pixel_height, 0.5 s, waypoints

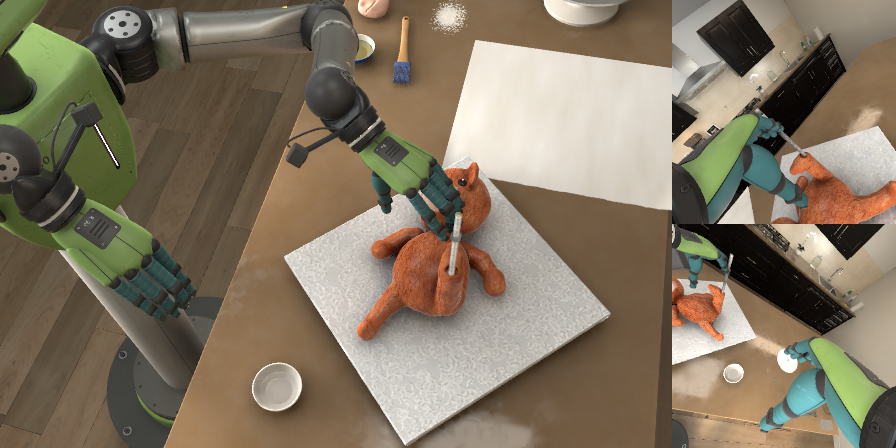R -294 761 416, 0 100 0, 88 0 -48, 96, tips 15 -12 123, 21 106 124, 4 106 125, -13 107 122, -28 104 102. L 47 893 565, 26 94 -23, -70 34 63, 96, tips 15 12 123, 20 -104 125, 1 -103 125, -12 -107 122, -28 -104 102. Camera 1183, -7 84 53, 100 8 0

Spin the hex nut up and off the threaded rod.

R146275422500500500500 L420208289500501500500t500500500i501497499m502497500r500500500l500500500
